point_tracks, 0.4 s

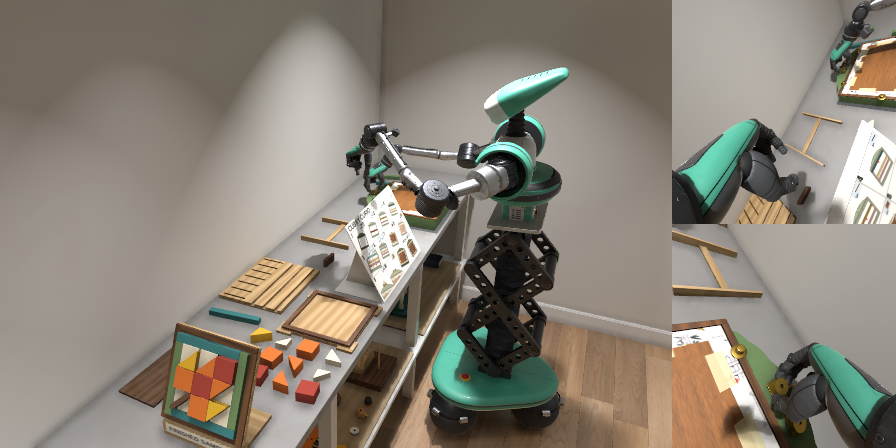R 183 -158 2668, 1 90 43, -99 5 -9, 18, tips 14 29 124, 24 63 125, 6 61 125, -10 40 63, -21 39 57. L 95 -187 2096, 0 90 43, 52 37 -77, 20, tips 15 -22 124, 15 -71 125, 6 -43 74, -10 -41 66, -21 -39 60. Base. Camera 1089, 0 -90 -43
0: (373.8, 166.1, 2.617)
1: (377.2, 189.7, 2.670)
2: (369.4, 190.1, 2.667)
3: (0.014, 0.029, 0.124)
4: (0.024, 0.063, 0.125)
5: (0.006, 0.061, 0.125)
6: (-0.010, 0.040, 0.063)
7: (-0.021, 0.039, 0.057)
10: (360.9, 142.1, 2.043)
11: (363.4, 174.6, 2.080)
12: (357.5, 171.4, 2.111)
13: (0.015, -0.022, 0.124)
14: (0.015, -0.071, 0.125)
15: (0.006, -0.043, 0.074)
16: (-0.010, -0.041, 0.066)
17: (-0.021, -0.039, 0.060)
base: (0.000, 0.000, 0.000)

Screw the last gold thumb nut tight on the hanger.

0: (374.0, 166.3, 2.616)
1: (375.2, 190.6, 2.661)
2: (371.6, 189.5, 2.674)
3: (0.017, 0.040, 0.121)
4: (0.023, 0.057, 0.123)
5: (0.006, 0.058, 0.124)
6: (-0.010, 0.040, 0.058)
7: (-0.021, 0.040, 0.054)
10: (361.1, 142.0, 2.043)
11: (363.5, 174.5, 2.080)
12: (357.7, 171.3, 2.111)
13: (0.015, -0.023, 0.124)
14: (0.015, -0.072, 0.125)
15: (0.006, -0.044, 0.074)
16: (-0.010, -0.041, 0.065)
